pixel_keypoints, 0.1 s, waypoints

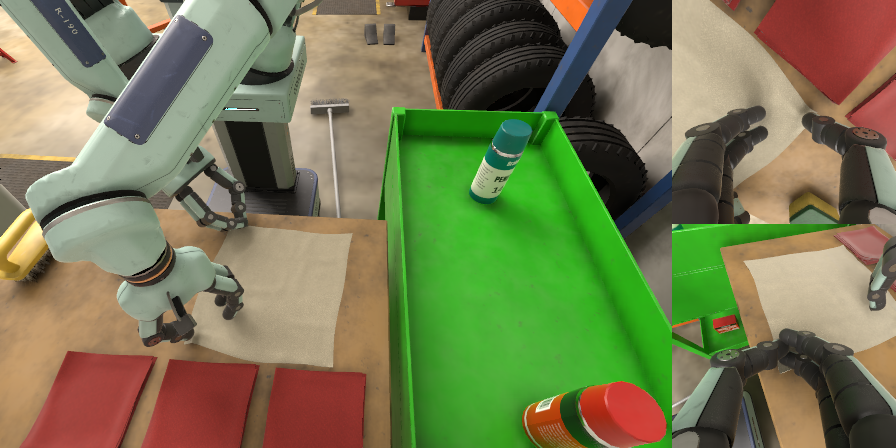R -201 -9 658, 63 70 34, -49 70 -52, 0, tips 0 -4 173, 15 3 177, -15 3 175. L -216 153 528, 3 59 81, -78 52 -35, 46, tips 0 35 177, 15 -33 178, -15 -34 178. Camera 1345, -2 -60 -80

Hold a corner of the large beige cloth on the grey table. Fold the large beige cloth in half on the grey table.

R358429511406489510400499510t500522487i500482490m500483492 L340599527354661524388627519t500500500i500500500m500500500
